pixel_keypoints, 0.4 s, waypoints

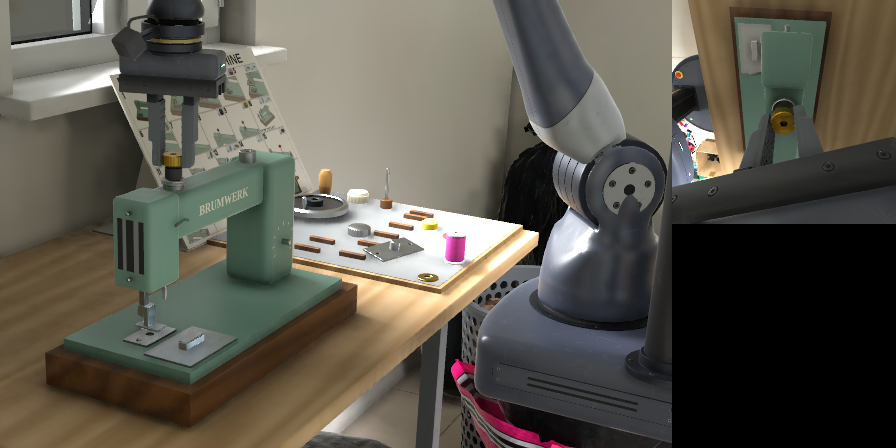R -185 -78 1238, -4 95 30, -99 -8 13, 23. Base. Camera 558, 4 -95 -29

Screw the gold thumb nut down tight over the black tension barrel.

R339240500341399495335393504 B500500500
